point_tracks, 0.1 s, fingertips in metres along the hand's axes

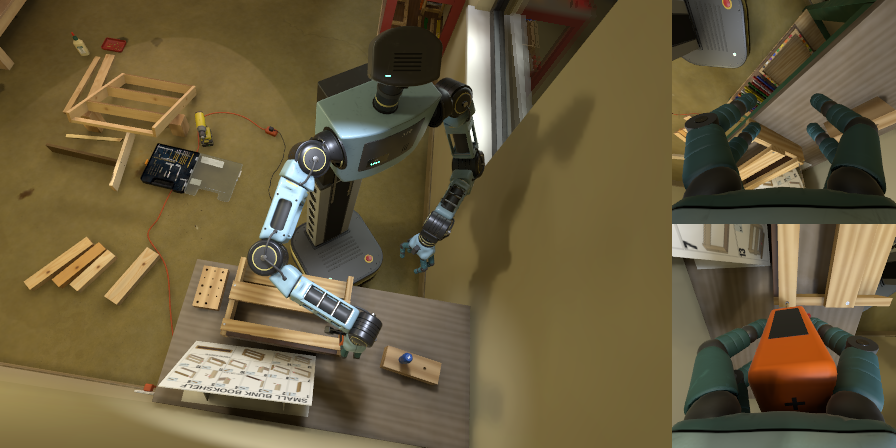R 42 352 1168, -14 40 90, 14 -90 42, 35, tips 19 -21 128, 19 30 130, -19 -3 121, -19 -12 127. L 267 126 1340, -16 56 82, 60 71 -37, 55, tips 19 35 131, 19 -36 131, -19 -36 131, -19 35 131. Base. Camera 1441, 8 -40 -91
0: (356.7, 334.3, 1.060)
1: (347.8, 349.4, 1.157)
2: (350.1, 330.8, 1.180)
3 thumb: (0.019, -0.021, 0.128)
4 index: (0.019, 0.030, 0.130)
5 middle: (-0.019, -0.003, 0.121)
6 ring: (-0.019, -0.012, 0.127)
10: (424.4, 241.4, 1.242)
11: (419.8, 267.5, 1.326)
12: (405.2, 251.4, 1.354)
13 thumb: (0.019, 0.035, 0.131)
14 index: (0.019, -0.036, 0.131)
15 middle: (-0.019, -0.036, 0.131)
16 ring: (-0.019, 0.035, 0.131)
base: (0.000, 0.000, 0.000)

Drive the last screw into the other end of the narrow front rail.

0: (355.3, 335.1, 1.073)
1: (347.1, 347.0, 1.174)
2: (348.9, 333.9, 1.190)
3 thumb: (0.018, 0.016, 0.106)
4 index: (0.019, -0.030, 0.084)
5 middle: (-0.019, -0.026, 0.097)
6 ring: (-0.019, 0.029, 0.089)
10: (424.3, 242.1, 1.242)
11: (419.7, 268.1, 1.326)
12: (405.2, 252.0, 1.354)
13 thumb: (0.019, 0.036, 0.131)
16 ring: (-0.019, 0.036, 0.131)
